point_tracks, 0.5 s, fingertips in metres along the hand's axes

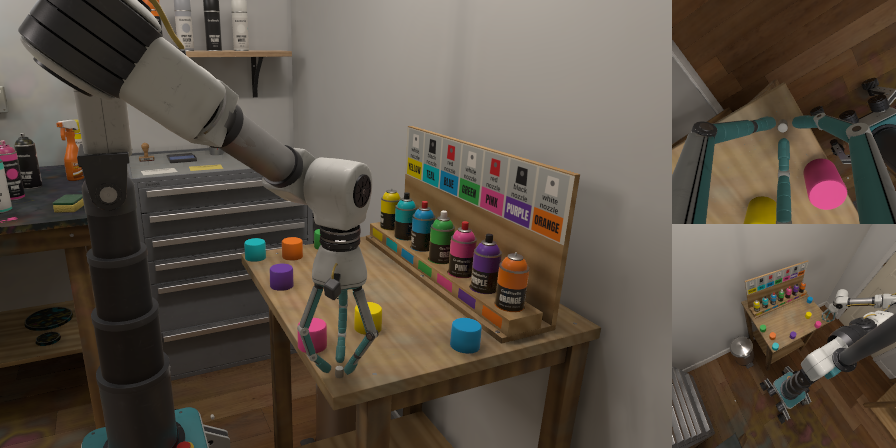R 4 222 848, -1 94 33, -79 -21 57, 25, tips 0 -19 199, 16 9 200, -16 9 200. Base. Camera 1364, 1 -94 -33
0: (338.3, 294.2, 0.809)
1: (348.7, 366.7, 0.836)
2: (326.5, 356.8, 0.861)
3 thumb: (0.000, -0.019, 0.199)
4 index: (0.016, 0.009, 0.200)
5 middle: (-0.016, 0.009, 0.200)
base: (0.000, 0.000, 0.000)

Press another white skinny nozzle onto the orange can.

0: (337.8, 294.9, 0.810)
1: (345.7, 366.1, 0.839)
2: (328.7, 358.5, 0.859)
3 thumb: (0.000, -0.014, 0.199)
4 index: (0.011, 0.006, 0.200)
5 middle: (-0.011, 0.007, 0.200)
